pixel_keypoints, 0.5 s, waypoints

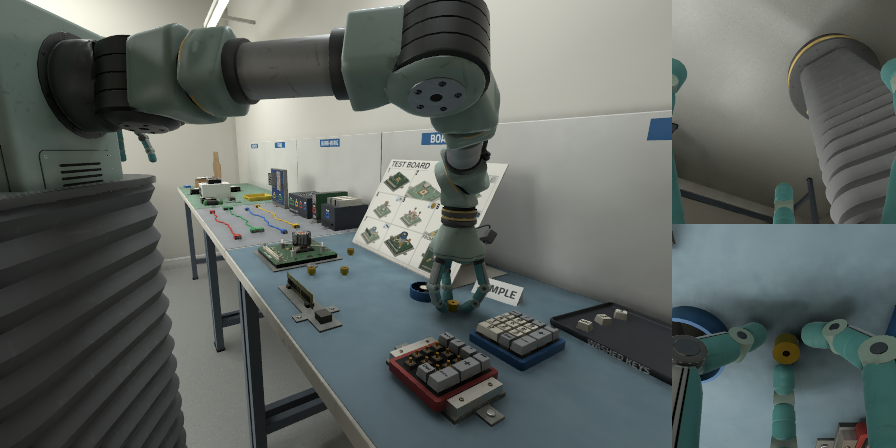R 219 146 618, 1 98 22, -1 22 -98, 31, tips 0 -23 147, 21 12 146, -21 12 147. L -554 -171 844, 1 98 22, 100 0 -1, 142, tips 0 82 147, 71 -41 147, -71 -41 147. Base. Camera 300, -1 -97 -22

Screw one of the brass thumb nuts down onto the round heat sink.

R619523500611608488617621514t500510500i493497500m507495500 L278326500316399500254400500 B500500500
